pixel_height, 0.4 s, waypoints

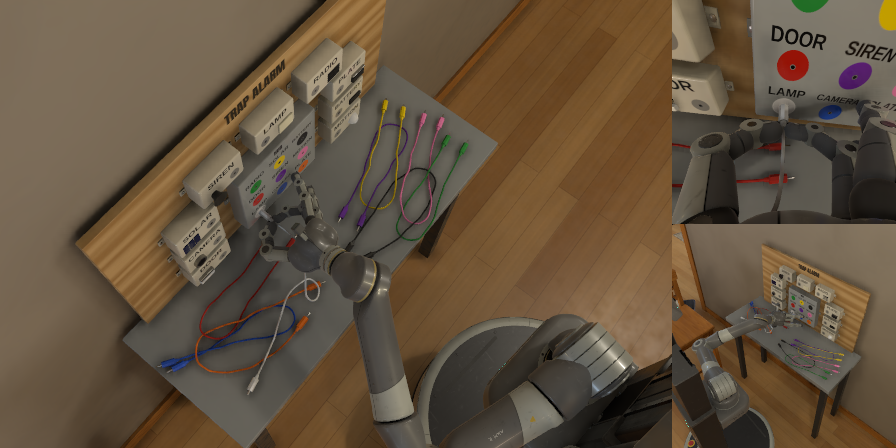R -100 1402 587, -69 38 61, 62 -11 77, 1, tips 0 -14 158, 30 102 173, 0 10 160, -30 110 169. Base. Camera 1490, 2 92 38, 100 -3 0

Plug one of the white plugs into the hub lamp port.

R275222088499500500521t500490500i500522484m500511500r500515488 B500500500
